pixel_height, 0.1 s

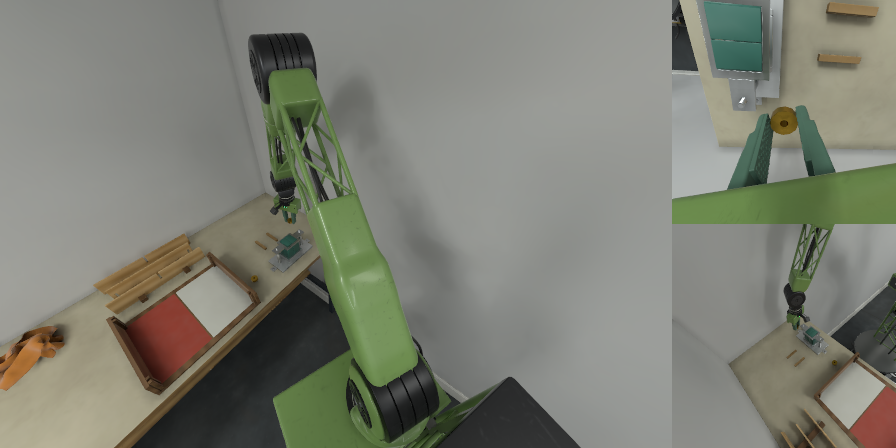R -216 747 810, -2 100 4, -94 -3 33, 29. Camera 882, 0 68 73, 100 0 0

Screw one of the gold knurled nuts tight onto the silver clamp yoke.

R294222148498470498471
